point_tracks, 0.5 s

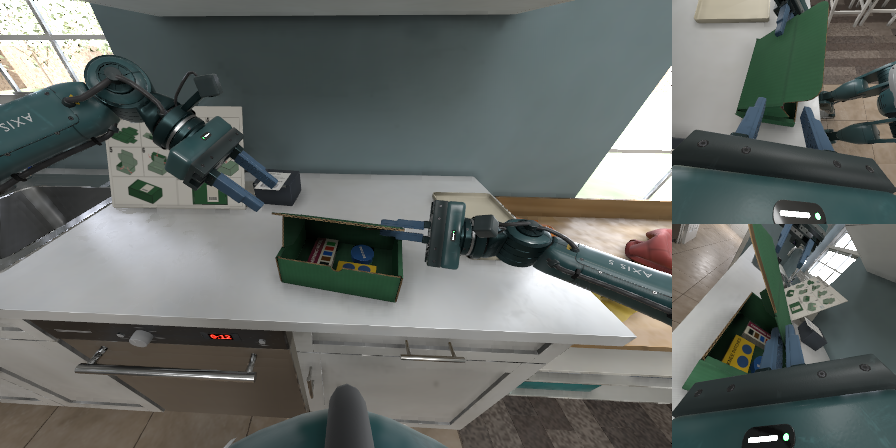R 94 7 417, -96 -11 27, 10 -99 -3, 7. L -123 -54 377, 72 57 40, -20 72 -66, 50. Base. Head 2 37. Camera 1304, 0 -80 -60
0: (457.8, 234.8, 0.385)
1: (385.3, 234.0, 0.418)
2: (387.0, 219.6, 0.417)
10: (191.4, 139.1, 0.330)
11: (252.0, 204.4, 0.354)
12: (269.6, 178.3, 0.400)
base: (0.000, 0.000, 0.000)
head: (0.041, 0.645)

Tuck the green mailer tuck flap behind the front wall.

0: (457.7, 235.5, 0.386)
1: (385.5, 232.5, 0.418)
2: (386.8, 221.8, 0.417)
10: (265.7, 94.7, 0.271)
11: (307.3, 189.3, 0.321)
12: (319.3, 162.5, 0.367)
head: (0.040, 0.645)
